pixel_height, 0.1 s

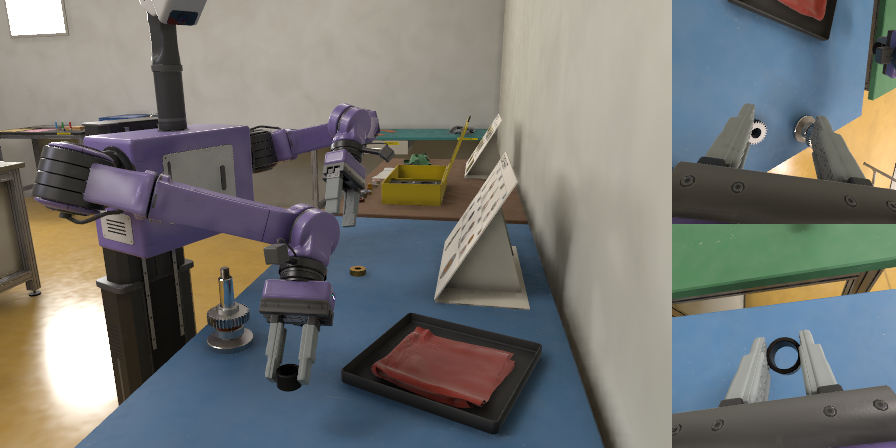R -71 372 614, -12 71 -70, -98 1 18, 32. L 4 266 1021, -11 81 -58, -48 -56 -68, 58. Base. Camera 466, -1 27 96, 100 2 0

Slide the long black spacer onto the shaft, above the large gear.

R276327138500501501490 L340214200 B500500500
